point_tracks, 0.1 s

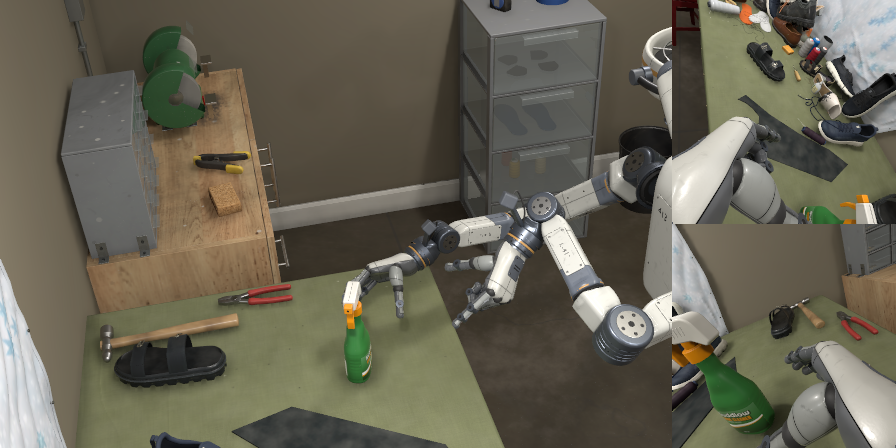R 78 176 1928, -27 89 -37, -95 -19 24, 96, tips 15 -12 123, 21 106 124, 4 106 125, -13 107 121, -27 101 104. L 215 128 1654, -80 37 47, -4 -82 57, 72, tips 15 12 123, 15 -106 124, 6 -44 74, -10 -40 66, -22 -39 60. Camera 1349, -8 -81 -57
0: (386.2, 254.8, 1.972)
1: (398.6, 311.8, 1.914)
2: (345.9, 300.2, 1.942)
3: (0.015, -0.012, 0.123)
4: (0.021, 0.106, 0.124)
5: (0.004, 0.106, 0.125)
6: (-0.013, 0.107, 0.121)
7: (-0.027, 0.101, 0.104)
10: (512.6, 270.9, 1.598)
11: (450.7, 272.0, 1.681)
12: (456.4, 315.7, 1.628)
13: (0.015, 0.012, 0.123)
14: (0.015, -0.106, 0.124)
15: (0.006, -0.044, 0.074)
16: (-0.010, -0.040, 0.066)
17: (-0.022, -0.039, 0.060)

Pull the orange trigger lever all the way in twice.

0: (389.0, 246.8, 1.983)
1: (401.7, 303.2, 1.925)
2: (349.2, 292.0, 1.953)
7: (-0.028, 0.104, 0.102)
10: (512.6, 270.9, 1.598)
11: (450.6, 272.2, 1.680)
12: (456.4, 315.7, 1.628)
17: (-0.021, -0.039, 0.059)
